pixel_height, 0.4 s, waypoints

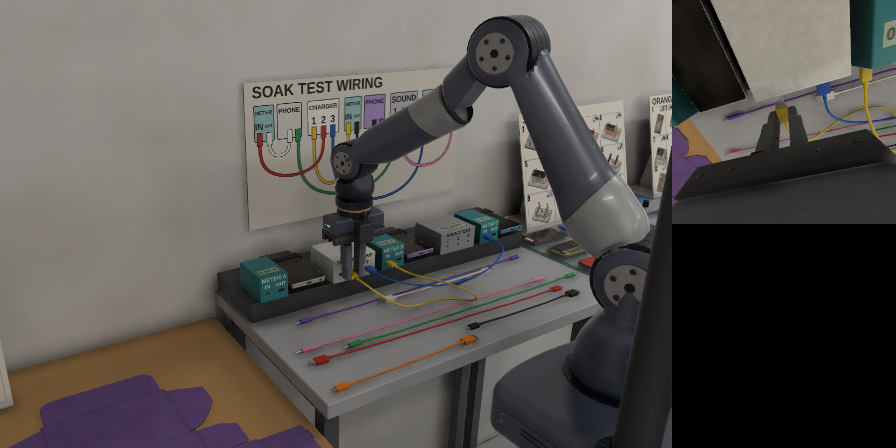R 37 515 1104, 0 100 0, 84 0 54, 15. Base. Camera 591, 0 35 94, 100 -1 0

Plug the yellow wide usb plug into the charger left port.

R352275067500500500491 B500500500
